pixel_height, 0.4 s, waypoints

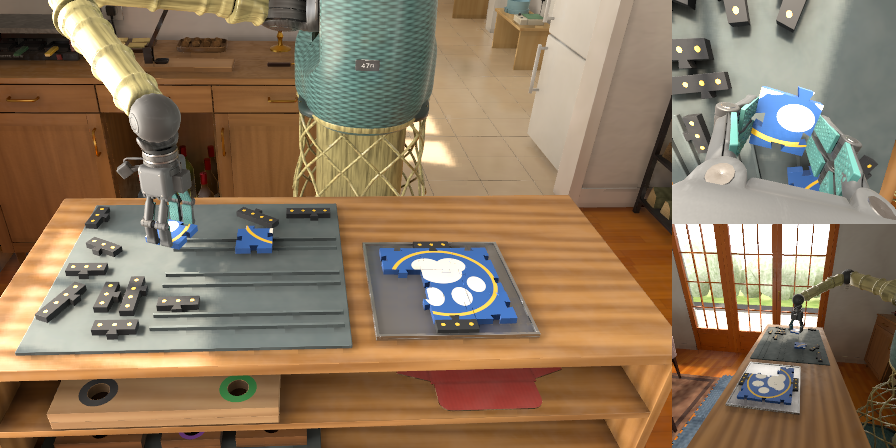R -311 645 996, 0 100 0, 31 0 95, 73. Base. Camera 725, 1 53 85, 100 -2 0

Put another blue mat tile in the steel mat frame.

R210231080500552500498 B500500500
